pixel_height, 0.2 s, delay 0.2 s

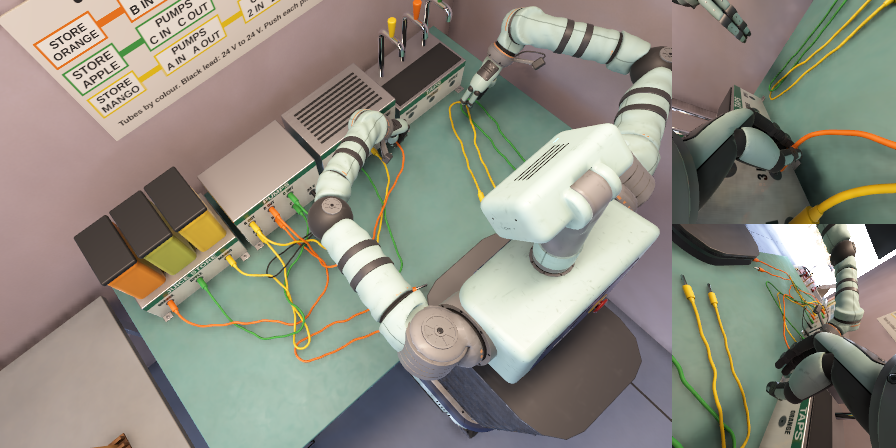R 254 955 730, -9 99 8, -77 -2 -63, 20, tips 12 23 104, 18 55 105, 4 55 105. L 56 1055 686, -6 99 10, -78 1 -62, 3, tips 19 -31 104, 18 -45 105, 5 -48 104. Base. Camera 1104, -10 92 39, 99 10 0

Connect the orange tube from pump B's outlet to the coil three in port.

R473099148500500500499t500500500i500500500m500501500 L391137050501498501497t501461474i498526483m499514493
